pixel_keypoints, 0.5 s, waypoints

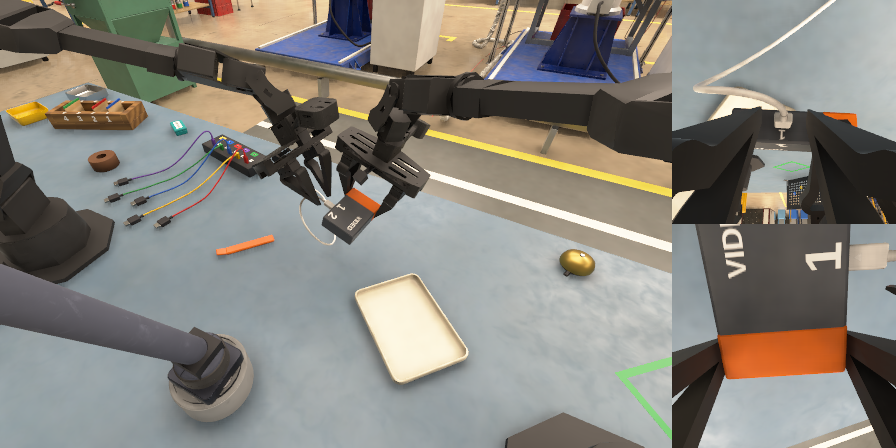R 49 -40 570, -22 62 75, -79 -57 24, 60. L -24 -50 556, 48 81 33, 60 -58 55, 26. Camera 474, -2 -73 -69

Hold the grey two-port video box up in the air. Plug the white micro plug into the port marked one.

R549385501544484502511449500 L444348480490435480473457479
